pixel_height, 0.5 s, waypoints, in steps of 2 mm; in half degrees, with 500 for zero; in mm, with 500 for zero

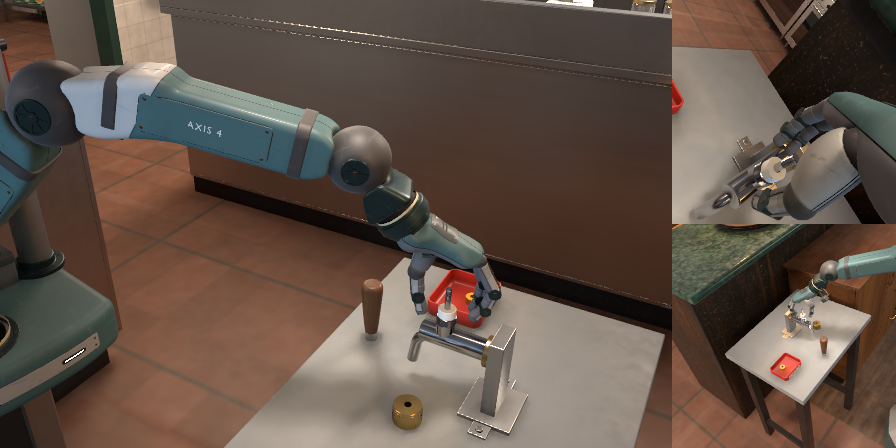R 140 513 699, 1 100 0, 99 -1 -12, 50, tips 15 14 124, 24 79 126, 6 79 125. Camera 1490, 0 49 87, 100 1 0

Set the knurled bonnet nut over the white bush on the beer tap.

R448273513497500479524t500488500i499512500m500512500
